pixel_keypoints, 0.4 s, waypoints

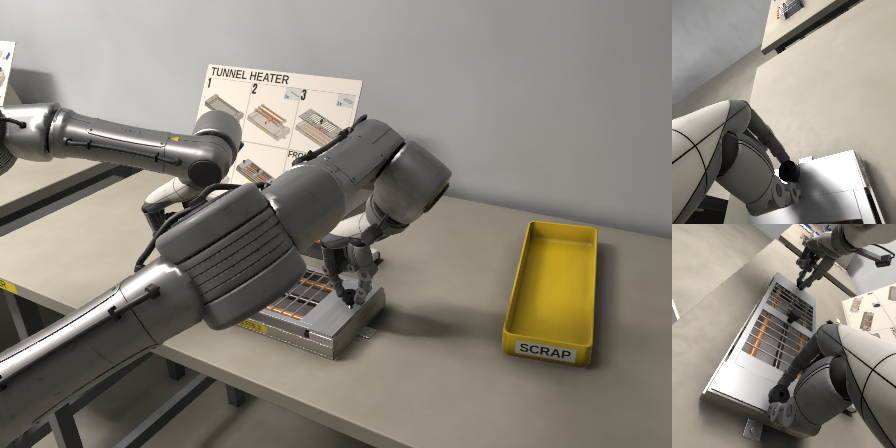R 21 103 984, 6 89 45, -75 -26 60, 9, tips 16 33 134, 17 68 135, 7 48 68, -11 47 60. L -279 35 1163, 6 89 45, 97 5 -24, 14, tips 15 -29 134, 16 -71 136, 7 -48 68, -11 -46 60. Base. Camera 605, -6 -89 -46

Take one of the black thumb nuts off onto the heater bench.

R509495500518604503507598497t501516496i502484495m500499501r500499500 L332437500353532496335525505t499505500i500492499m499501510r500502510 B500500500
